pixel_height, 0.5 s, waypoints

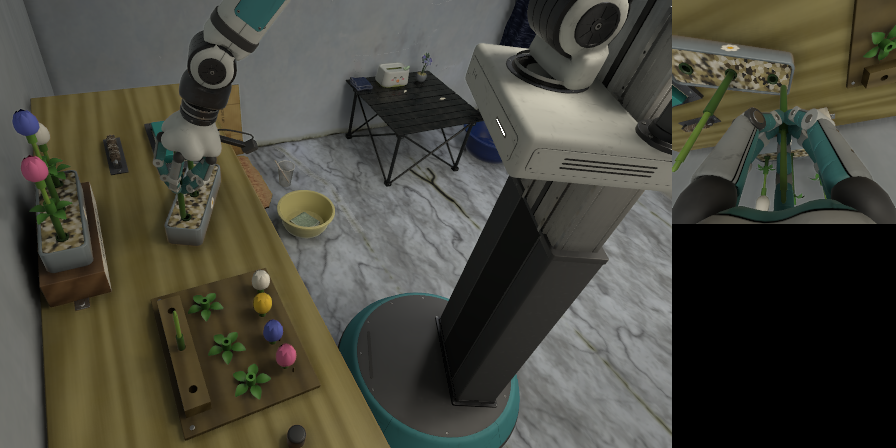R -220 563 663, -29 96 -4, -69 -23 -69, 7, tips 0 -11 147, 10 -3 147, 6 9 147, -7 10 147, -11 -4 146. Camera 718, 9 69 72, 99 -12 0

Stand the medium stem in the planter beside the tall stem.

R179181152500500500493t500510495i487504492m493488492r508489493l512504493
